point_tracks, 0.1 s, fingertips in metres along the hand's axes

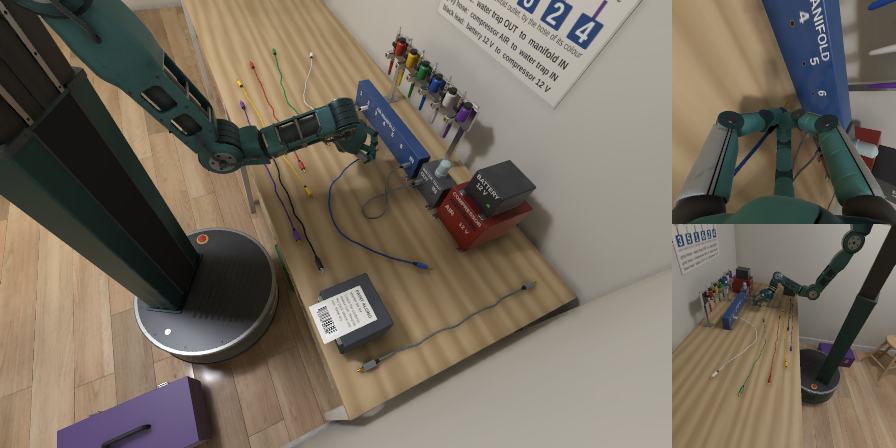R 103 -215 884, 61 14 78, 74 25 -63, 0, tips 0 -10 149, 0 0 145, -10 6 150. Base. Camera 1432, 9 -54 -84
0: (346.5, 133.0, 0.791)
1: (367.9, 148.1, 0.890)
2: (373.5, 148.8, 0.878)
3 thumb: (0.000, -0.010, 0.149)
4 index: (0.000, 0.000, 0.145)
5 middle: (-0.010, 0.006, 0.150)
base: (0.000, 0.000, 0.000)

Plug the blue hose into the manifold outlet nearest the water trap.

0: (350.5, 133.6, 0.797)
1: (371.8, 149.6, 0.897)
2: (381.7, 151.9, 0.870)
3 thumb: (0.000, 0.010, 0.137)
4 index: (-0.020, -0.011, 0.127)
5 middle: (0.018, -0.010, 0.126)
